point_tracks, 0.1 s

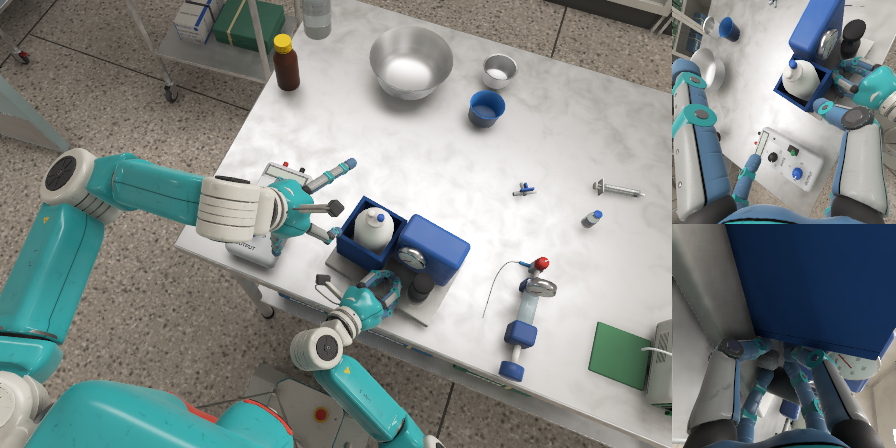R 106 111 904, 65 -45 61, 69 2 -72, 22, tips 0 -26 123, 9 0 123, 0 9 123, -26 0 123. L -32 -23 740, 44 -3 90, 64 71 -30, 84, tips 0 49 123, 96 0 109, 0 -49 123, -96 0 109. Camera 929, -1 -38 -93
0: (350.6, 315.9, 0.830)
1: (381.4, 279.2, 0.918)
2: (398.1, 281.6, 0.889)
3: (0.000, -0.026, 0.123)
4: (0.009, 0.000, 0.123)
5: (0.000, 0.009, 0.123)
6: (-0.026, 0.000, 0.123)
10: (272.1, 208.3, 0.633)
11: (336.0, 231.9, 0.725)
12: (294.6, 186.0, 0.756)
13: (0.000, 0.049, 0.123)
14: (0.096, 0.000, 0.109)
15: (0.000, -0.049, 0.123)
16: (-0.096, 0.000, 0.109)

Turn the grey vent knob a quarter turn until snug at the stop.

0: (349.8, 315.7, 0.831)
1: (382.5, 279.2, 0.915)
2: (395.2, 281.0, 0.893)
3: (0.000, -0.013, 0.123)
4: (0.011, 0.000, 0.123)
5: (0.000, 0.011, 0.123)
6: (-0.014, 0.000, 0.123)
10: (272.2, 208.3, 0.633)
11: (336.1, 232.0, 0.724)
12: (294.6, 185.9, 0.756)
